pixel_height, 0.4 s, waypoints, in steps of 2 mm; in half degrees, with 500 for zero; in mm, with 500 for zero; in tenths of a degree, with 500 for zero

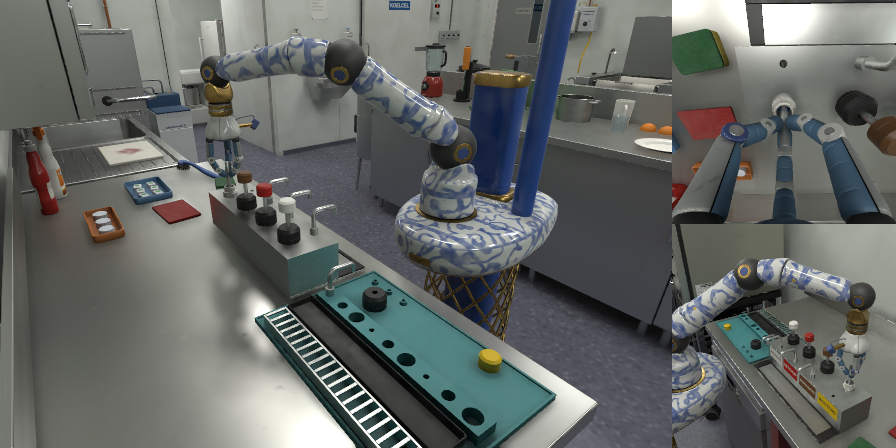R -292 359 1082, 0 100 -1, 7 -1 -100, 4, tips 0 -10 146, 9 5 147, -8 6 146. Base. Camera 1429, 0 43 90, 100 1 0

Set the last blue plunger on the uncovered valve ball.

R227176527500500500496t500510495i486492492m513492492 B500500500
